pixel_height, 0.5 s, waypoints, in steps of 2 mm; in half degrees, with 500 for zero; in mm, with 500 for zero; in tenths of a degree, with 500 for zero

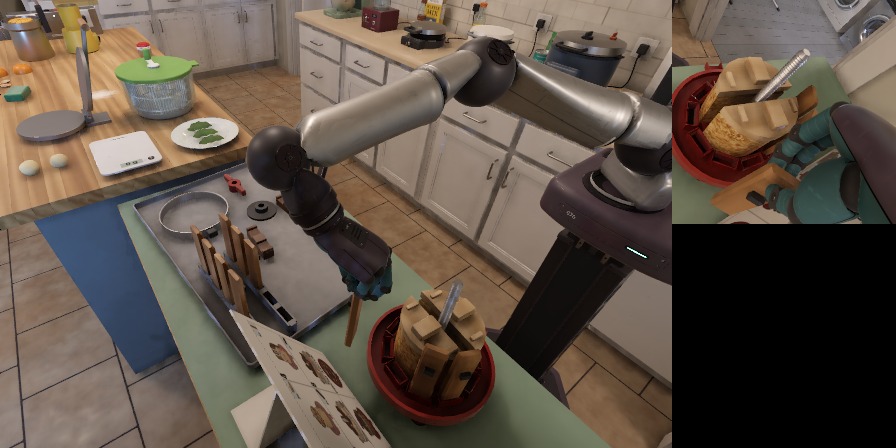R 52 440 359, 0 100 -1, 95 0 -31, 7, tips 15 37 124, 23 59 125, 6 58 125, -10 42 56, -22 42 51. Base. Camera 1536, 2 66 75, 100 -4 0

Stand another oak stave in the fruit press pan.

R406314548501409499493t502519492i498490496m500490495r500501499l501500501
